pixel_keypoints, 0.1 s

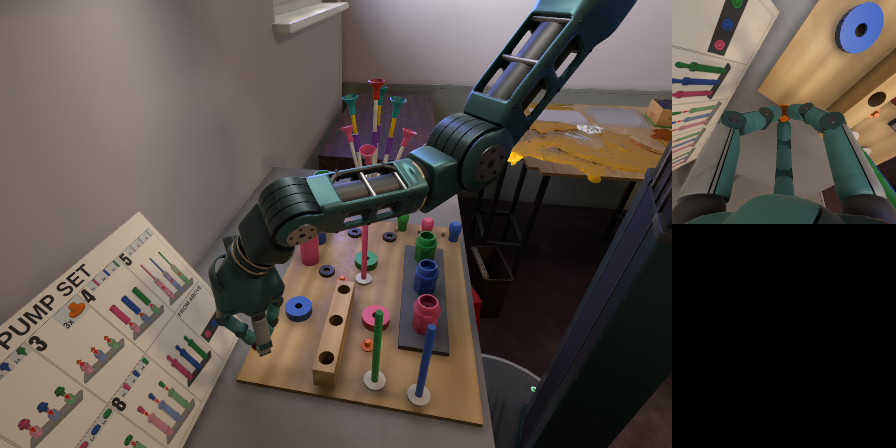R -119 174 558, 1 82 57, 100 3 -6, 10, tips 0 -12 152, 11 7 153, -13 8 153. Base. Camera 549, -2 -83 -56

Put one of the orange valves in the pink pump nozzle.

R409563477414652479427653481t500508496i488493493m511493493 B500500500
